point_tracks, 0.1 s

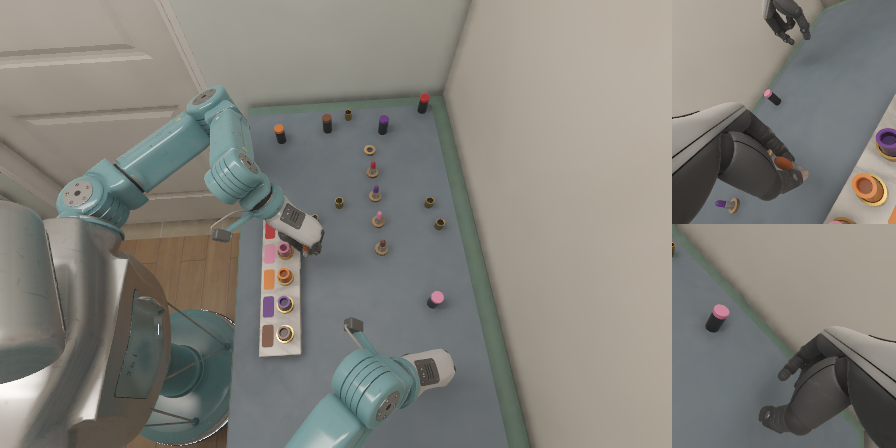R 144 253 635, 2 43 90, 98 -17 5, 23, tips 15 21 124, 15 73 126, 6 44 74. L -60 49 734, 3 43 90, -95 -26 16, 2, tips 15 -35 124, 17 -59 125, 7 -45 62. Base. Camera 799, -3 -44 -90
0: (433.0, 362.6, 0.527)
1: (406.0, 371.1, 0.634)
2: (430.0, 366.5, 0.636)
3: (0.015, 0.021, 0.124)
4: (0.015, 0.073, 0.126)
5: (0.006, 0.044, 0.074)
10: (297.3, 221.7, 0.626)
11: (299.8, 246.0, 0.736)
12: (310.0, 249.0, 0.732)
13: (0.015, -0.035, 0.124)
14: (0.017, -0.059, 0.125)
15: (0.007, -0.045, 0.062)
base: (0.000, 0.000, 0.000)

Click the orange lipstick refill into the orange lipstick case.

0: (457.2, 390.6, 0.513)
1: (425.9, 393.6, 0.621)
2: (450.6, 390.8, 0.621)
10: (282.6, 247.2, 0.603)
11: (287.9, 268.7, 0.712)
12: (297.4, 272.3, 0.709)
13: (0.017, -0.050, 0.119)
14: (0.019, -0.044, 0.120)
